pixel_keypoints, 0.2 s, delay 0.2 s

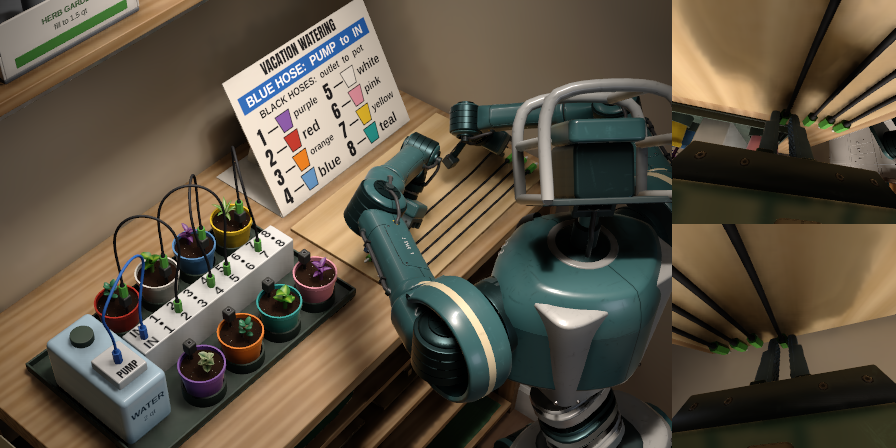R 345 -170 2281, 43 17 89, -76 -46 46, 14. L 75 49 2049, -41 89 19, 76 45 -46, 14. Base. Camera 1488, 1 -72 -69

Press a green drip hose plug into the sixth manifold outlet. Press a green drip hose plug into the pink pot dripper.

R637343481656377482649371480 L555434477541525484533519480 B500500500
